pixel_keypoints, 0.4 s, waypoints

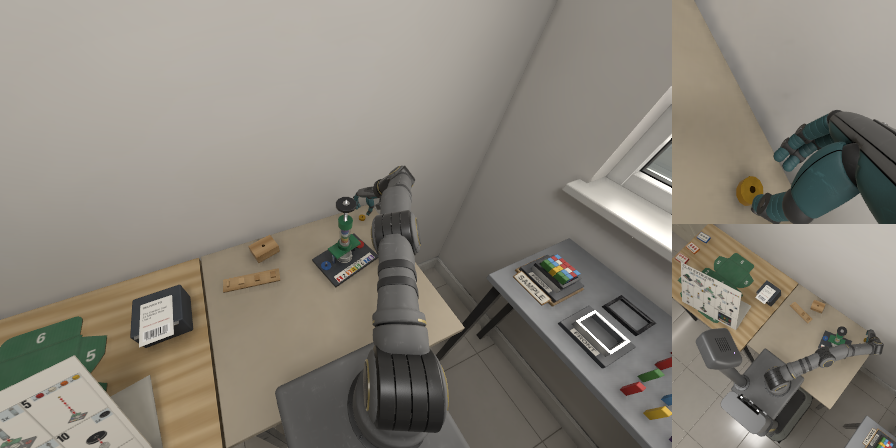R 96 -52 990, -4 67 74, -75 -51 42, 34, tips 13 16 105, 17 63 105, 4 63 106. Base. Camera 750, 0 -67 -74

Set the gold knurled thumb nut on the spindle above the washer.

R529451532532494527518481531t500500500m500500500 B500500500
